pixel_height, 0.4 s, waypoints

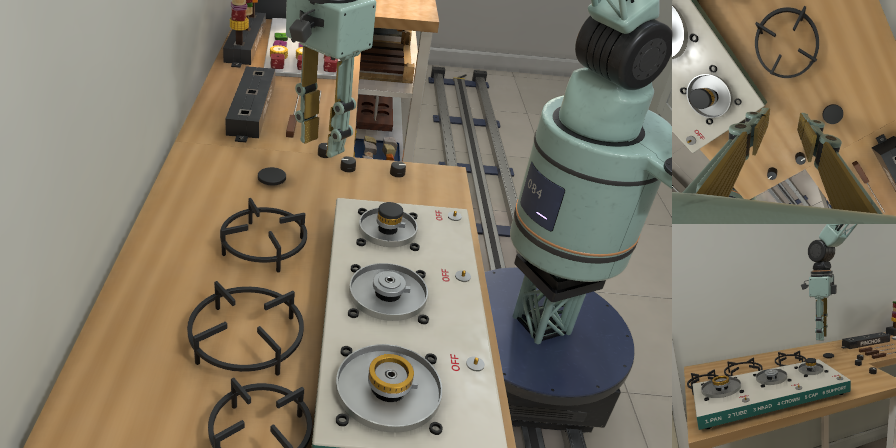R 18 582 1058, 0 100 -1, -71 1 70, 51. Base. Camera 743, 4 59 81, 100 -7 0

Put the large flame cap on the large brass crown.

R322134162501500501500 B505510453
